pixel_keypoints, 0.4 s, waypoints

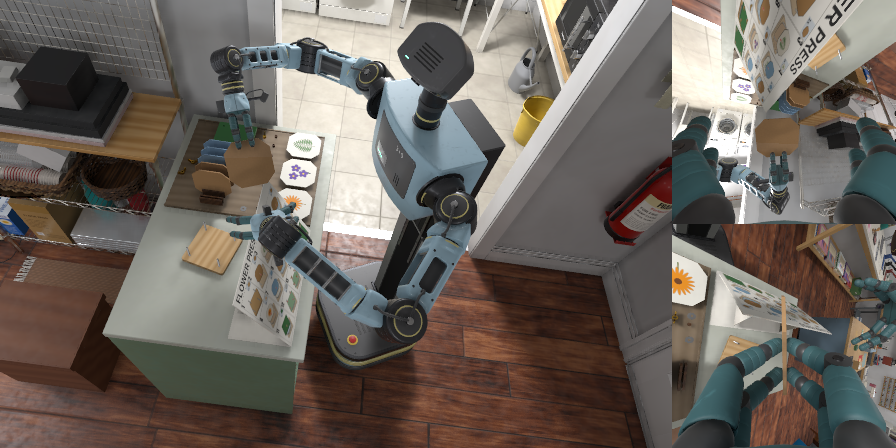R -254 -227 1242, 17 95 24, 16 22 -96, 0, tips 19 -7 130, 19 8 131, -19 8 131, -19 -7 131. L -181 -12 1105, -30 -18 94, -94 23 -26, 112, tips 19 79 123, 19 -79 123, -19 -80 123, -19 80 123. Base. Camera 2142, 9 -55 -83

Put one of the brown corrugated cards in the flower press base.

R406364440416431441417432440t500512494i500480489m500481490r500519489 L435504500401500500452482500t500500500i500500500m500500500r500500500 B500500500
